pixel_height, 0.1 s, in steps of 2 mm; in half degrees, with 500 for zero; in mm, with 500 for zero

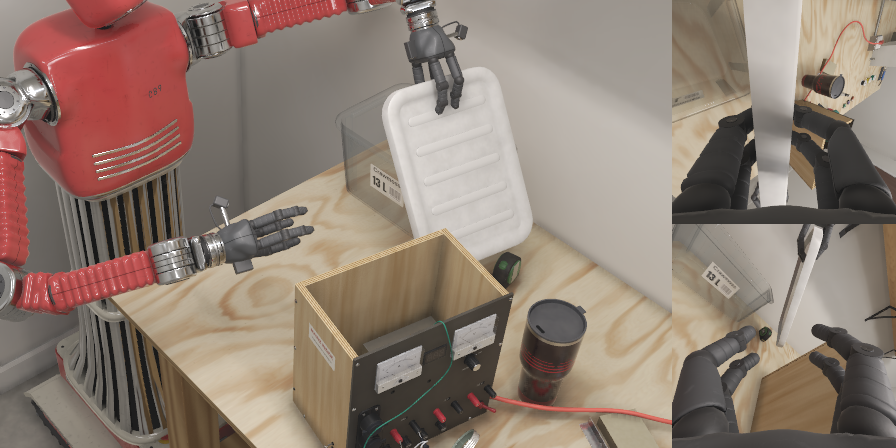R -23 1164 1311, 89 4 46, 30 -81 -50, 62, tips 18 -39 147, 18 39 147, -18 39 147, -18 -39 147. L 250 1034 1525, 31 82 -49, 42 -58 -70, 0, tips 18 5 145, 18 -7 146, -18 -7 146, -18 5 145. Camera 2309, 3 66 75, 100 -4 0

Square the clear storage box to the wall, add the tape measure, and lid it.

R320214581513500501499t500500500i500500500m500500500r500500500 L434102640500500500500t500469478i500546460m500549452r500452453
